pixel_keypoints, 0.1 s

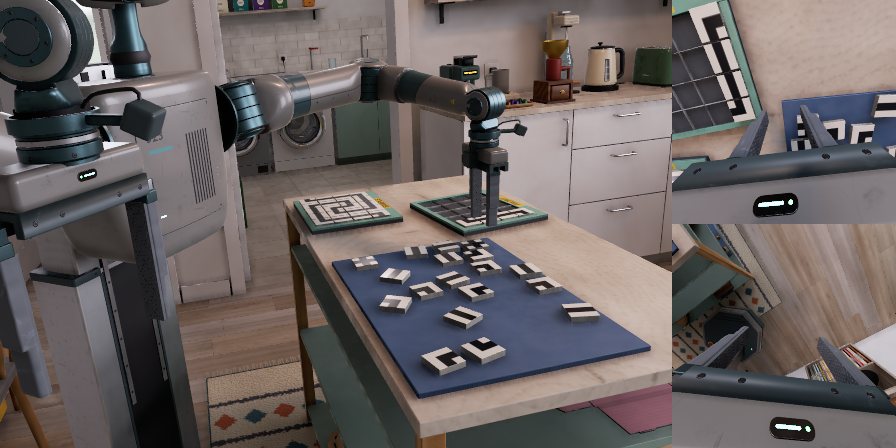R -209 103 539, 7 95 31, -45 31 -84, 128. L 343 -18 1405, 7 95 32, 28 29 -92, 60. Base. Camera 509, -7 -95 -31

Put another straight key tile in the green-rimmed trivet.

R240479500 L660423446667509446650494449 B500500500
